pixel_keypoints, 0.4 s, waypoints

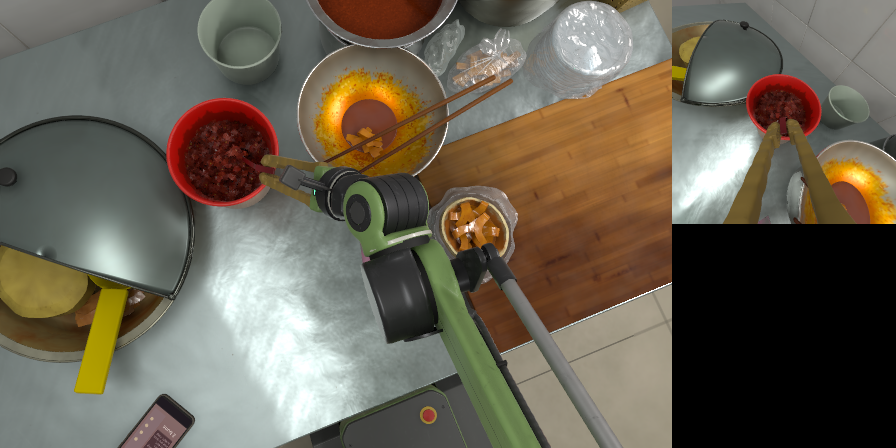R -97 -81 832, -61 -24 75, 15 -97 -19, 8. Camera 1841, 1 -15 -99

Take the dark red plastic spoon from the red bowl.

R471409441418395439423376445
